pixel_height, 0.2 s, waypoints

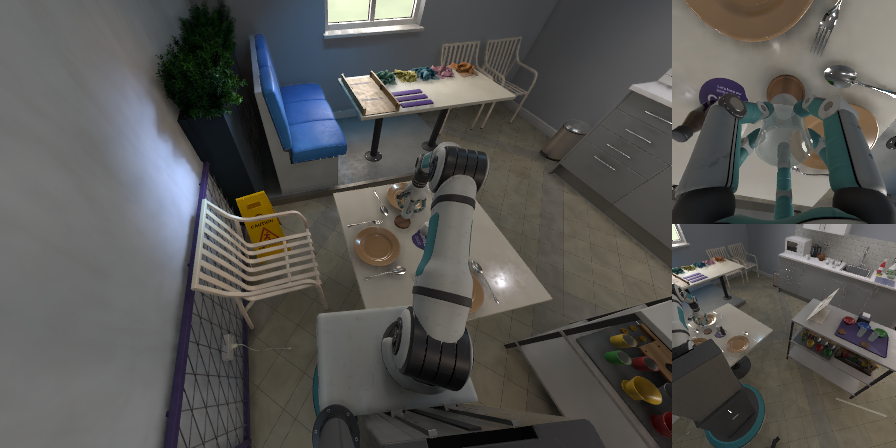R 351 817 693, 0 100 -1, 41 1 91, 48, tips 0 -33 146, 31 -11 146, 19 26 147, -19 26 146, -30 -11 146. Base. Head -5 54. Camera 947, 0 81 59, 100 0 0

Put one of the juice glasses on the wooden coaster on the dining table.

R406210098501500500485t500511496i485505493m493487495r509489495l514502495
